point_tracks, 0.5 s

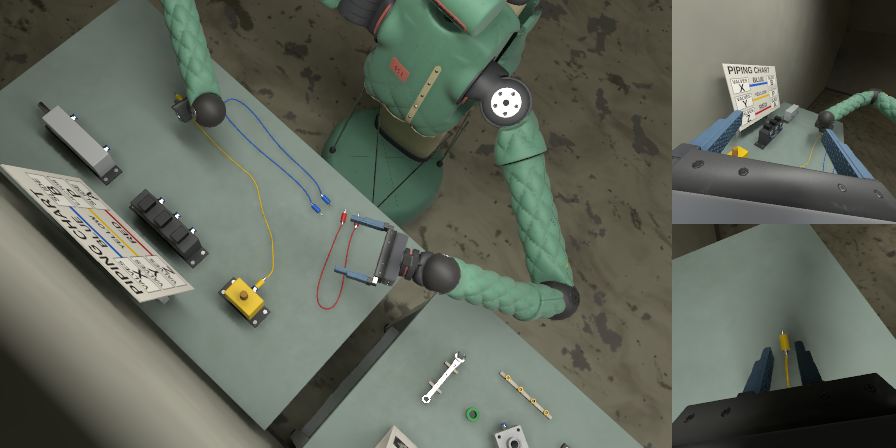R -433 -355 1711, -51 -30 81, 77 -58 26, 31. L 27 44 1304, -95 -30 5, 30 -90 33, 110. Camera 1634, 11 -28 -95
0: (196.7, 104.6, 1.614)
1: (175.9, 103.3, 1.704)
2: (190.6, 93.9, 1.718)
10: (400.0, 260.2, 1.298)
11: (355.8, 216.8, 1.325)
12: (338.3, 271.0, 1.282)

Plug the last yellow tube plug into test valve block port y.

0: (195.3, 104.5, 1.627)
1: (174.7, 103.3, 1.718)
2: (189.3, 93.9, 1.731)
10: (400.1, 260.4, 1.298)
11: (356.0, 216.9, 1.325)
12: (338.4, 271.1, 1.282)
